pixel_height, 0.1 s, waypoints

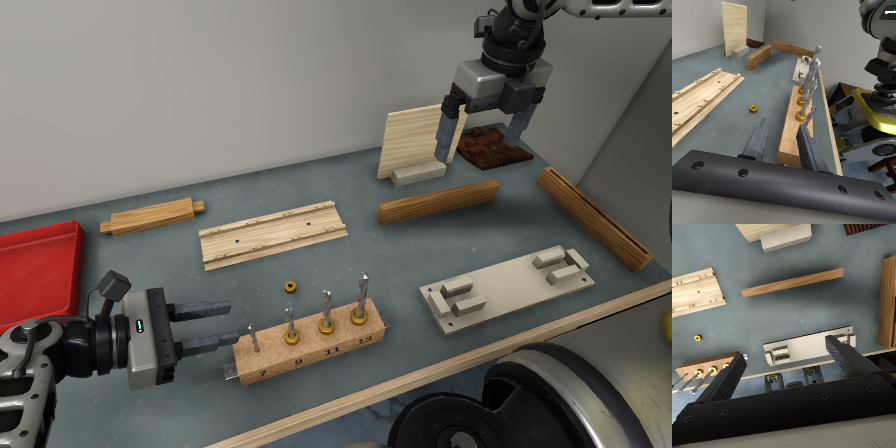R 217 340 473, 0 100 0, 94 0 34, 110. L -139 491 261, 85 35 39, 42 0 -91, 37. Base. Camera 577, 2 74 67, 100 -3 0

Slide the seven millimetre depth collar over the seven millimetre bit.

R477143237499500501500 L262280063491508522500 B500500500
